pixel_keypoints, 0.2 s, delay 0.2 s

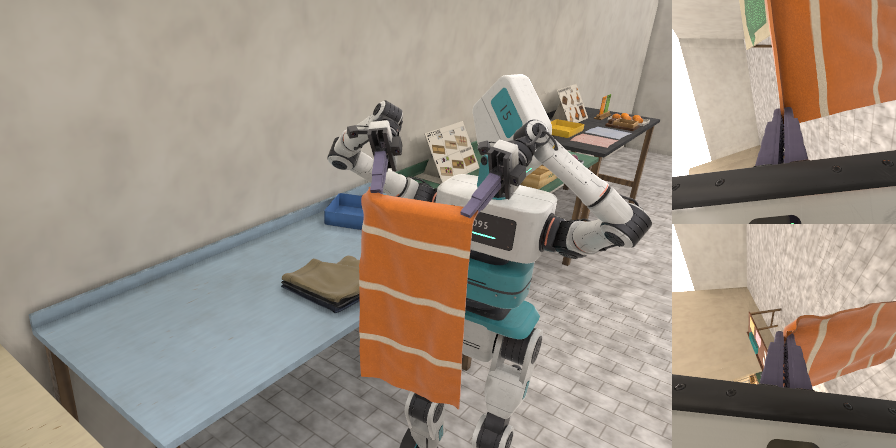R 93 -79 1311, -15 78 -61, 25 63 73, 3. L 278 -22 1200, -63 68 -37, 26 63 73, 3. Base. Camera 1880, 3 -91 -41

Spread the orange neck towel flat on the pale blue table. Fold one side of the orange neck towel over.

R545393500538445502539452498 L661428500631487498630480501 B617500501
